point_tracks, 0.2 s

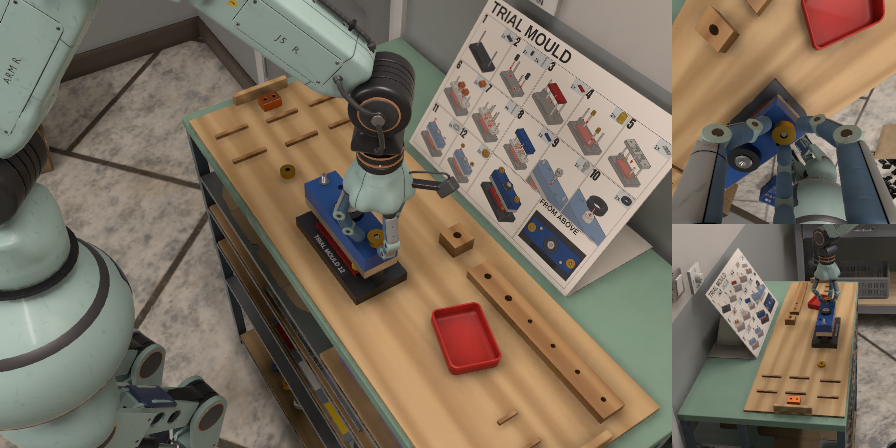R 59 16 941, 2 66 75, -66 58 -48, 34, tips 0 -25 146, 21 12 147, -21 13 146. Base. Camera 848, -2 -66 -75
0: (378.3, 174.9, 0.851)
1: (387.6, 223.6, 0.954)
2: (364.1, 245.5, 0.928)
3: (0.000, -0.025, 0.146)
4: (0.021, 0.012, 0.147)
5: (-0.021, 0.013, 0.146)
base: (0.000, 0.000, 0.000)

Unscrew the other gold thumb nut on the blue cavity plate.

0: (378.1, 174.7, 0.851)
1: (393.3, 229.3, 0.947)
2: (358.4, 239.3, 0.936)
4: (0.021, 0.012, 0.146)
